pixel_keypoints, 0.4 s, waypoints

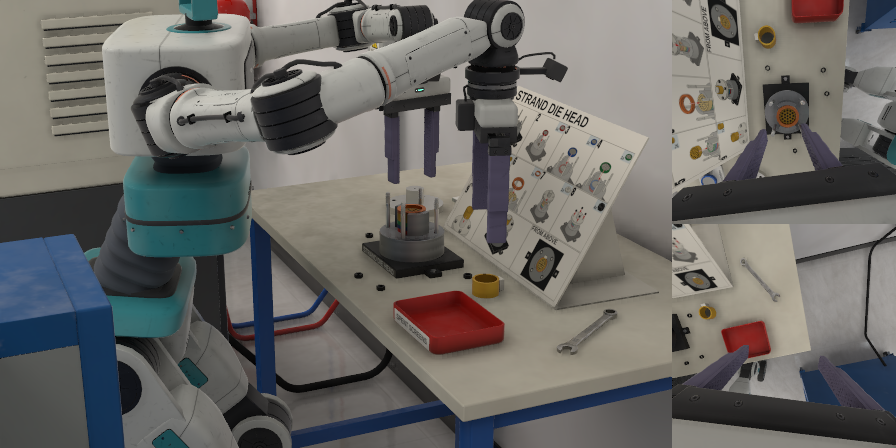R 205 -10 1504, 2 95 32, 2 32 -95, 128. L 133 -90 1956, 2 94 34, -89 17 -43, 62. Base. Camera 706, -2 -95 -32

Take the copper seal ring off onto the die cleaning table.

R653358500 L574365499553469500595460497 B500500500
